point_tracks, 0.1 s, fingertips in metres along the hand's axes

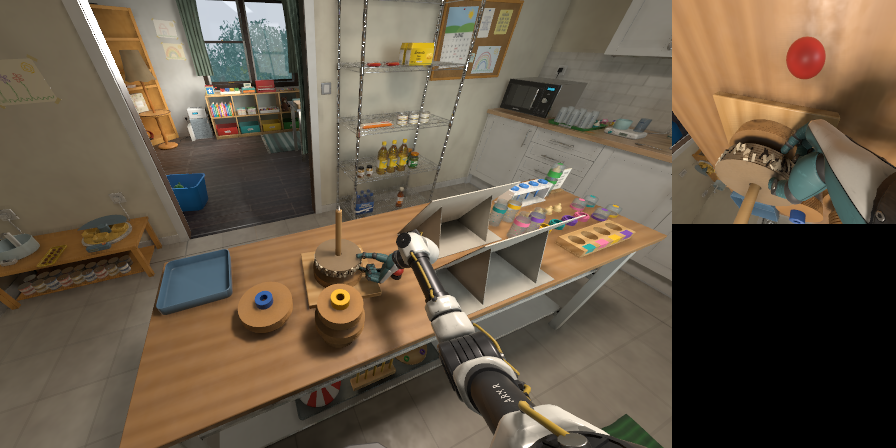R 85 133 842, -93 -11 35, 11 82 56, 25, tips 15 19 125, 15 74 126, 6 44 74, -10 40 66, -21 39 60. Base. Head -20 36. Camera 706, 0 -80 -60
0: (395.1, 267.8, 0.800)
1: (359.3, 256.8, 0.829)
2: (360.0, 266.3, 0.854)
3 thumb: (0.015, 0.019, 0.125)
4 index: (0.015, 0.074, 0.126)
5 middle: (0.006, 0.044, 0.074)
6 ring: (-0.010, 0.040, 0.066)
7 little: (-0.021, 0.039, 0.060)
base: (0.000, 0.000, 0.000)
head: (-0.350, 0.627)

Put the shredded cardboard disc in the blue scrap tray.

0: (391.5, 267.0, 0.802)
1: (355.9, 256.0, 0.831)
2: (356.7, 265.6, 0.857)
4 index: (0.015, 0.075, 0.126)
5 middle: (0.007, 0.043, 0.074)
